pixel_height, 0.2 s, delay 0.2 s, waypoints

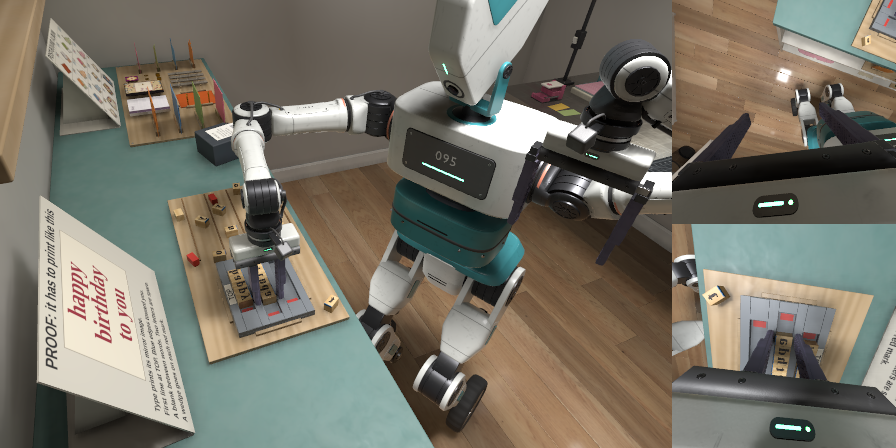R -111 736 655, 0 100 0, -92 0 -40, 39. L 366 444 538, 0 100 0, -77 0 64, 128. Base. Camera 779, 3 63 77, 100 -5 0

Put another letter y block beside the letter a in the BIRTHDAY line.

R266286062500499500499 L556233335 B499500500
